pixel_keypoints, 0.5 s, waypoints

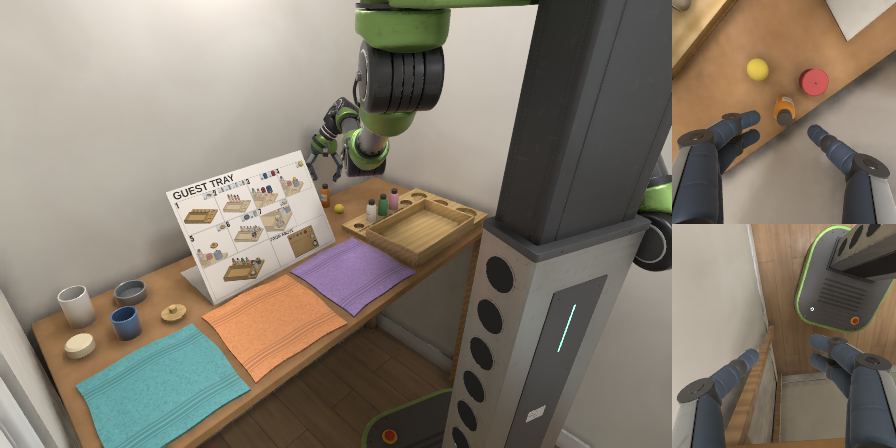R 557 112 1177, 1 87 50, -74 34 -58, 55, tips 0 -37 146, 12 36 147, -12 36 147. L -38 -168 1421, 1 87 50, -100 0 2, 52, tips 0 35 145, 12 -34 146, -12 -34 147. Base. Camera 677, -2 -87 -50

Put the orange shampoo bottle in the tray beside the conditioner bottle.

R698503500695548500683563500t500500500i500500500m500500500 L486404523476452522498452522t500500500i500499500 B500500500
